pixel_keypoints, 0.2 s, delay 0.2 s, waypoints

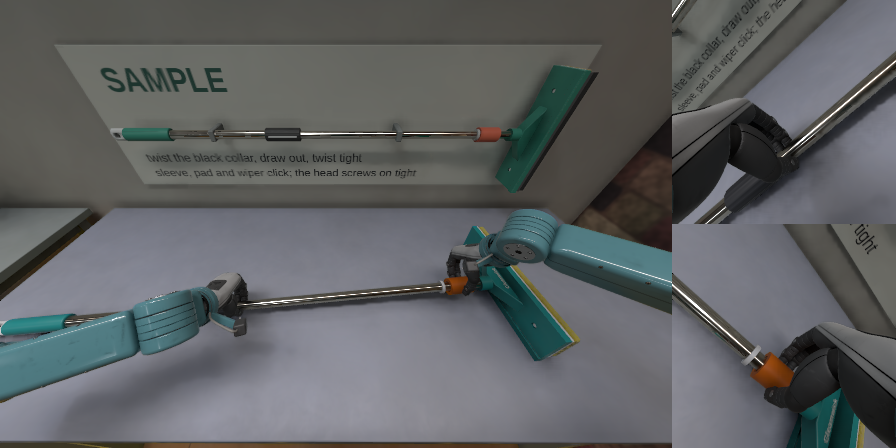R 305 146 549, 9 88 46, -7 -46 89, 32, tips 15 24 124, 21 71 125, 4 72 125. L -224 191 527, 2 69 72, 9 72 -69, 14, tips 14 -34 124, 20 -63 126, 4 -63 125. Base. Head 0 41. Camera 532, 0 -75 -66

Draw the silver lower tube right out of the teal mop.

R628526500623596512615580489t504538485i499473491m500489496 L384581503404625512405613493t506463481i500525489m500512495 B500500500 E503500
